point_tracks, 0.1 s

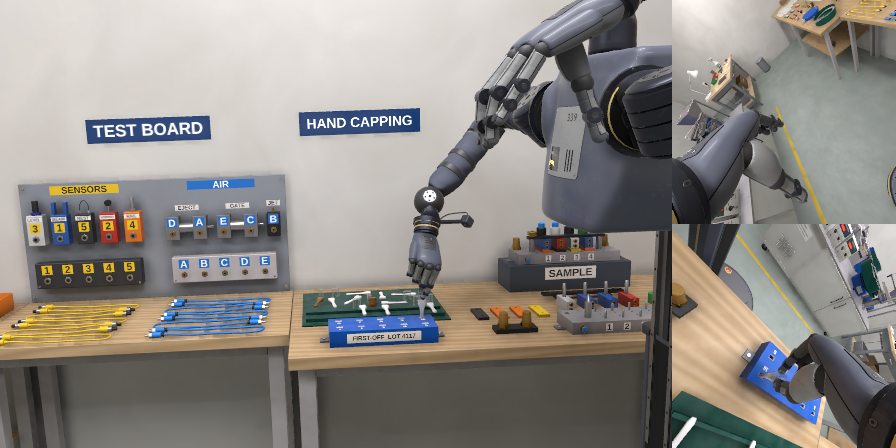R 206 162 1446, -21 93 30, 4 32 -95, 1, tips 15 35 124, 16 58 125, 7 45 63, -10 43 56, -22 42 51. L 213 -93 627, 4 99 17, 100 -4 2, 96, tips 15 12 123, 21 -106 124, 4 -106 125, -13 -107 122, -28 -104 102. Base. Camera 505, -4 -99 -17
0: (434.6, 244.5, 1.410)
1: (420.9, 289.0, 1.456)
2: (422.5, 292.8, 1.436)
3: (0.015, 0.035, 0.124)
4: (0.016, 0.058, 0.125)
5: (0.007, 0.045, 0.063)
6: (-0.010, 0.043, 0.056)
7: (-0.022, 0.042, 0.051)
10: (543.9, 11.5, 0.607)
11: (597.1, 130.6, 0.628)
12: (485.6, 134.7, 0.626)
13: (0.015, 0.012, 0.123)
14: (0.021, -0.106, 0.124)
15: (0.004, -0.106, 0.125)
16: (-0.013, -0.107, 0.122)
17: (-0.028, -0.104, 0.102)
base: (0.000, 0.000, 0.000)

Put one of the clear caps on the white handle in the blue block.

0: (432.3, 243.9, 1.430)
1: (420.0, 291.0, 1.459)
2: (421.5, 293.3, 1.439)
3: (0.016, 0.043, 0.122)
4: (0.017, 0.050, 0.123)
5: (0.006, 0.044, 0.063)
10: (543.7, 11.3, 0.608)
11: (596.8, 130.4, 0.629)
12: (485.4, 134.4, 0.627)
